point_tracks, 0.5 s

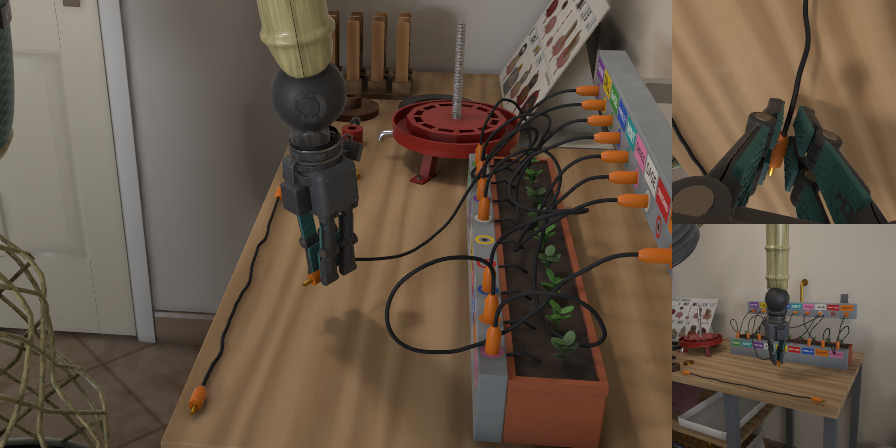R -6 48 1170, 11 85 51, 64 33 -69, 13. Base. Camera 642, 0 -89 -45
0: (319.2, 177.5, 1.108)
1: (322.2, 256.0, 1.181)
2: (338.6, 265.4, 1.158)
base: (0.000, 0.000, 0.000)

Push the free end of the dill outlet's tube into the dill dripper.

0: (333.5, 92.3, 1.062)
1: (381.0, 160.7, 1.137)
2: (389.3, 165.3, 1.121)
